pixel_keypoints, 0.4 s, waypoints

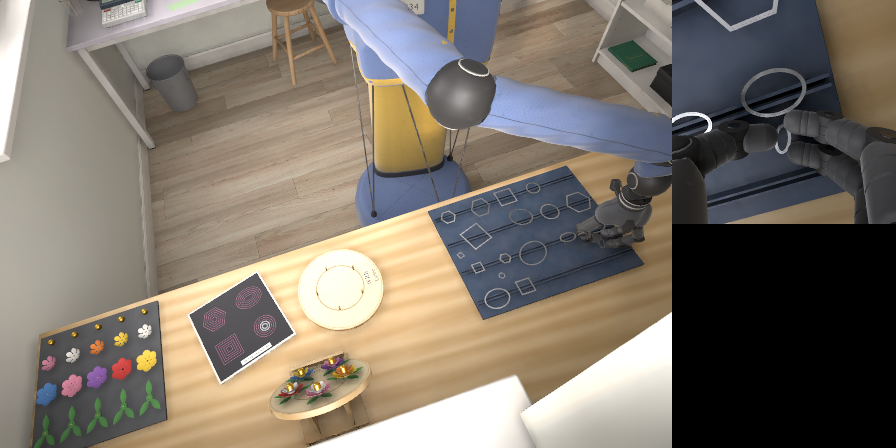R 689 41 1122, 14 52 84, 98 2 -17, 6, tips 0 -17 159, 15 9 160, -15 14 160. Base. Camera 1848, -13 -52 -84

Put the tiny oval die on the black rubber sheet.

R783483494760520494767520495t500502499i500501499m500498499 B500500500
